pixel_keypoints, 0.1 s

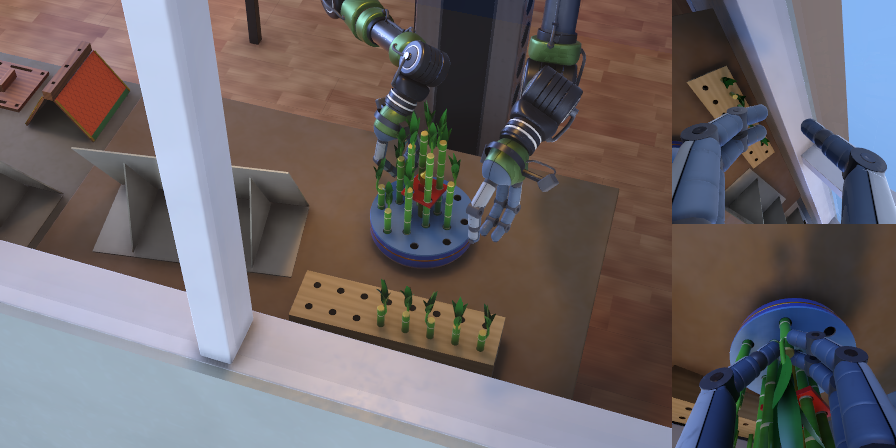R 129 -114 2041, 10 75 66, 90 -36 26, 5, tips 0 -11 145, 12 11 146, -12 10 147. L 233 11 1580, -26 90 34, -62 11 -77, 34, tips 0 26 145, 12 -24 146, -12 -25 147. Base. Camera 1602, -2 -65 -76

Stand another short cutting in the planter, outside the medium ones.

R558345500555419500568412501t500498500i500503500m500503500 L669405500638512501653506499t500500500i500500500m500500500 B500500500
